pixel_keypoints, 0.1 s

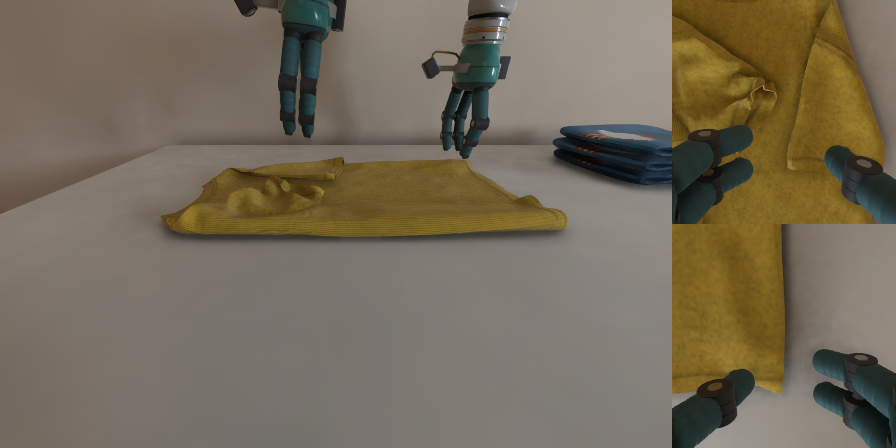R 218 -140 475, -1 88 47, 1 -47 88, 36, tips 0 -27 146, 12 26 146, -12 26 147. L -46 -139 359, -12 87 48, 1 -48 88, 45, tips 0 34 146, 12 -27 147, -12 -27 147. Base. Head 0 29. Camera 945, 0 -88 -48

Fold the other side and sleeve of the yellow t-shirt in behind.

R637272509627394503614381512t500500500i500500500m500500500 L477213559479364532474374572t500489500i500505500m500505500
